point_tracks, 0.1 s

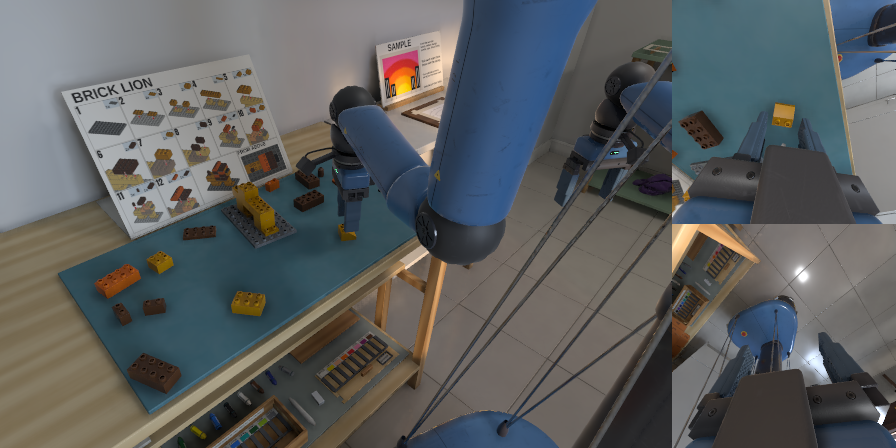R 502 -57 865, -1 81 58, 98 -11 18, 94. L 24 -13 853, -2 81 58, 21 57 -79, 45. Camera 539, 2 -81 -58
0: (606.4, 139.7, 0.795)
1: (558.7, 197.6, 0.855)
2: (607.9, 191.9, 0.875)
10: (349.5, 162.7, 0.783)
11: (351.1, 226.2, 0.827)
12: (343.3, 207.8, 0.879)

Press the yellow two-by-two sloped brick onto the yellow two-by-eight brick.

0: (606.5, 139.7, 0.795)
1: (558.8, 197.7, 0.855)
2: (608.0, 191.9, 0.875)
10: (349.2, 163.3, 0.784)
11: (350.8, 226.7, 0.828)
12: (343.1, 208.3, 0.880)
